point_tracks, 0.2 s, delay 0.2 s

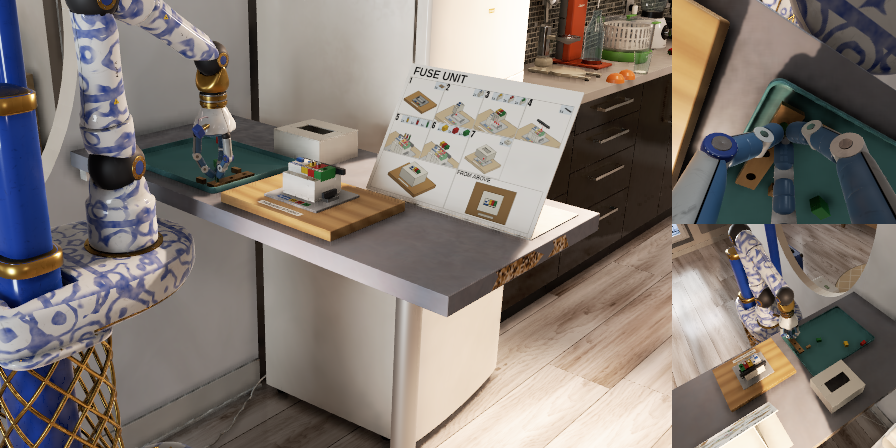R -266 -118 1847, -1 93 37, -72 -26 64, 5, tips 0 -9 147, 9 5 147, -10 5 147. Base. Camera 614, 1 -93 -37
0: (213.3, 117.6, 1.803)
1: (219.4, 171.3, 1.839)
2: (212.4, 168.9, 1.855)
3: (0.000, -0.009, 0.147)
4: (0.009, 0.005, 0.147)
5: (-0.010, 0.005, 0.147)
base: (0.000, 0.000, 0.000)

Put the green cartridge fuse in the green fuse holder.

0: (217.9, 103.3, 1.784)
1: (223.2, 157.6, 1.822)
2: (217.5, 155.7, 1.835)
3: (0.000, -0.006, 0.145)
4: (0.005, 0.003, 0.144)
5: (-0.005, 0.003, 0.144)
